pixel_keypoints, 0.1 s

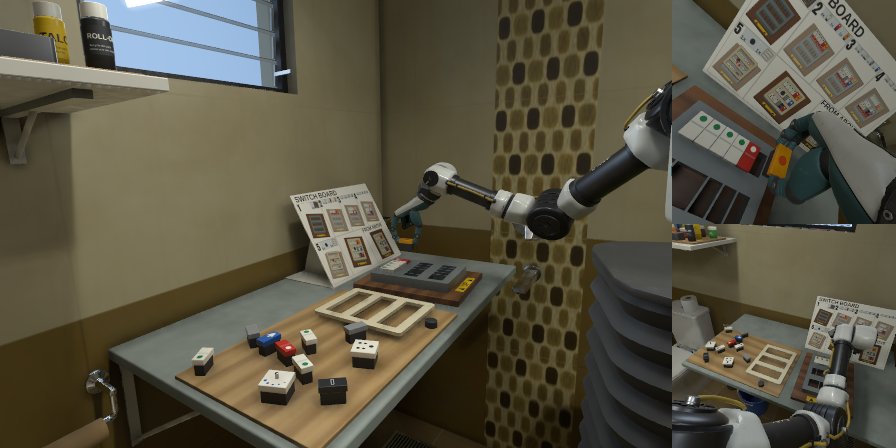R 219 48 1225, 4 98 18, -84 -7 54, 39, tips 14 20 124, 24 74 126, 6 75 126, -10 43 56, -22 42 51. Base. Camera 393, -4 -98 -18

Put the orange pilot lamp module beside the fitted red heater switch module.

R567473503574532504560529498t502525493i499487497m500487496r500499501l501500500 B500500500
